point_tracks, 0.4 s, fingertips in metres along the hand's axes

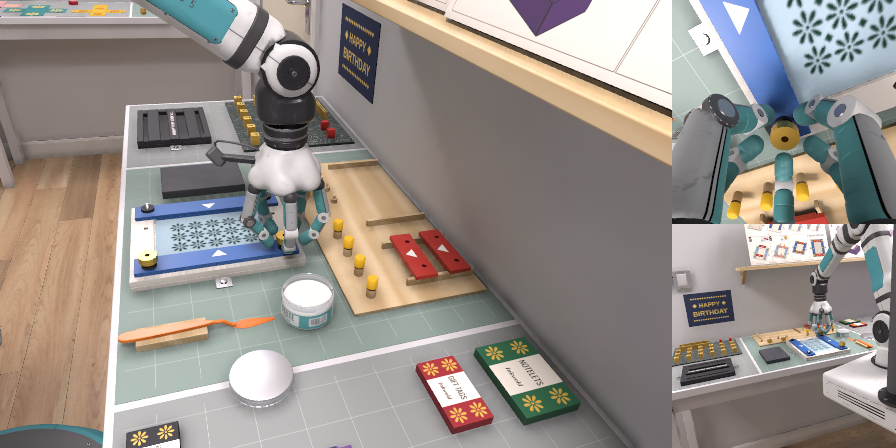R -76 15 736, -6 84 54, 86 -24 46, 38, tips 0 -27 147, 26 -9 146, 16 22 146, -16 22 147, -26 -9 147. Base. Camera 462, 6 -84 -55
0: (284.6, 160.4, 0.670)
1: (266.5, 237.6, 0.722)
2: (301.4, 228.1, 0.749)
3 thumb: (0.000, -0.027, 0.147)
4 index: (0.026, -0.009, 0.146)
5 middle: (0.016, 0.022, 0.146)
6 ring: (-0.016, 0.022, 0.147)
7 little: (-0.026, -0.009, 0.147)
base: (0.000, 0.000, 0.000)

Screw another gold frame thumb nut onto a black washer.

0: (285.2, 160.7, 0.671)
1: (279.4, 243.8, 0.712)
2: (289.8, 222.9, 0.760)
5 middle: (0.015, 0.021, 0.146)
6 ring: (-0.016, 0.021, 0.146)
7 little: (-0.026, -0.009, 0.146)
